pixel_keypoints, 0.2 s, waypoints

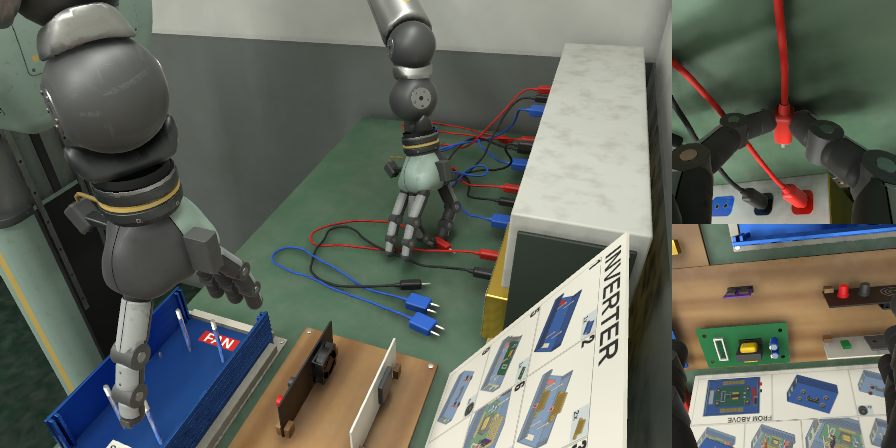R -133 106 483, 7 82 57, 42 -54 73, 126, tips 0 -75 145, 23 74 147, 0 74 147, -23 74 147. L 172 20 913, 21 94 26, 83 -31 46, 7, tips 0 12 143, 23 -85 142, 0 -12 145, -23 -87 141. Base. Camera 567, -7 -82 -57

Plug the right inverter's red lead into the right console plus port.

R318513500 L587410498604510496595516500t500470481i500505502m500544467r500507504 B500500500
